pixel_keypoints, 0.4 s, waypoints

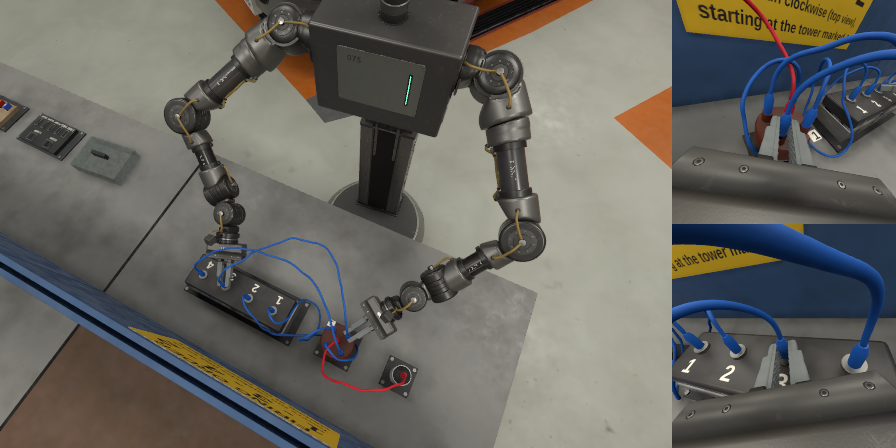R -341 177 1114, -9 100 2, -99 -9 9, 13. L 40 313 1028, -81 56 16, -47 -79 38, 13. Base. Camera 1191, -4 -41 -91

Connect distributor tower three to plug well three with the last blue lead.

R393532513393589518387588517 L547634517511662519515671524 B500500500
